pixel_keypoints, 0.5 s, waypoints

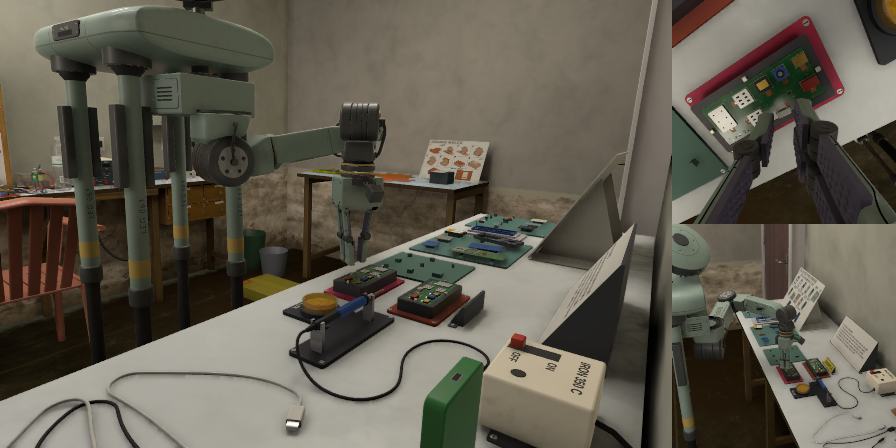R 36 56 835, -3 98 21, -93 5 -37, 17. Base. Camera 289, 3 -98 -21

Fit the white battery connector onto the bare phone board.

R519450503524544484508539522 B500500500
